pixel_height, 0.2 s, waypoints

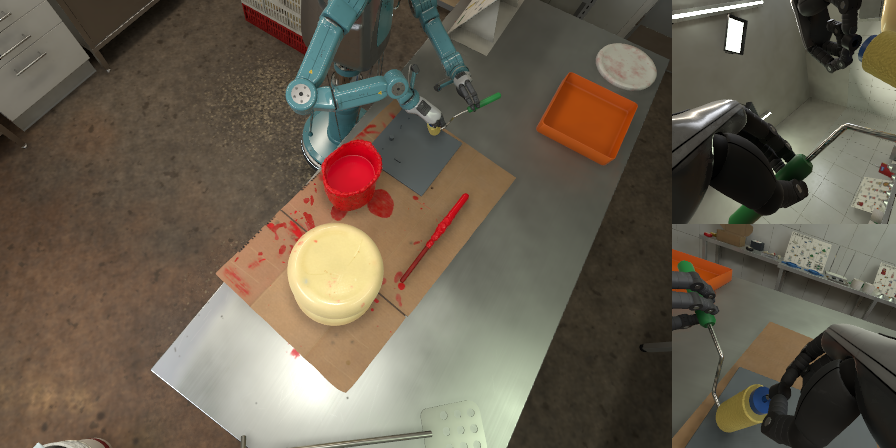R 362 1032 776, 35 90 25, 73 -9 -68, 5, tips 18 32 106, 18 60 108, 6 44 63. L 510 1023 836, 43 26 -86, 32 85 42, 16, tips 16 -29 124, 21 -59 125, 4 -60 125. Base. Camera 1160, 3 93 36, 100 -4 0

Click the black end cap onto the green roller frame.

R431121125495501502495t501504497i501495497m500500500 L473105137500500500485t502479493i499513495m500506498 B500500500
